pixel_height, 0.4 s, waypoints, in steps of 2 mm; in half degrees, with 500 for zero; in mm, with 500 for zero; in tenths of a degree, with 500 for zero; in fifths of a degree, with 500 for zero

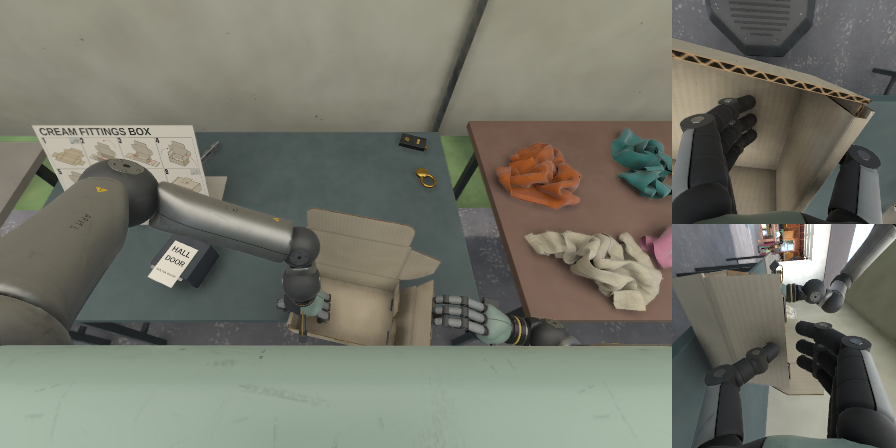R 217 660 153, -98 -2 21, 1 -100 0, 19, tips 0 -15 140, 23 22 145, 0 22 145, -23 22 145. L -82 789 194, -6 100 1, -100 -6 4, 65, tips 0 42 145, 23 -40 146, 0 -40 147, -23 -40 147. Base. Head 0 60. Camera 1612, 0 87 50, 100 0 0

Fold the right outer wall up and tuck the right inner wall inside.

R417312468505501523515t500486506i500501502m500501502r500501502 L304310409500500502506t500500500i500495501m500494500r500496501 B500500500
